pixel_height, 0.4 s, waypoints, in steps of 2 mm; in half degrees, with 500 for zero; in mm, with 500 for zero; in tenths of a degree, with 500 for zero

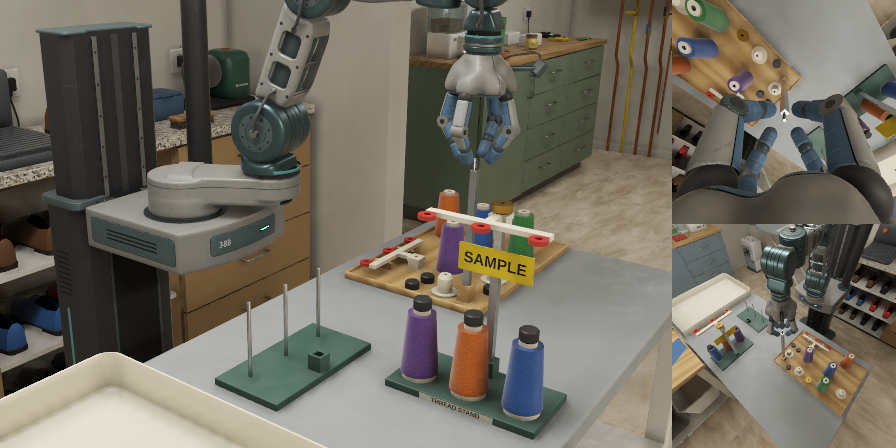R 233 314 1278, 0 100 0, -61 0 -79, 35, tips 0 -27 157, 27 0 158, 0 27 157, -27 0 158. Base. Camera 1398, 0 33 94, 100 -1 0

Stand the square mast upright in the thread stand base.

R472202498500501500501t500499500i500500499m500500500r500500499 B500500500
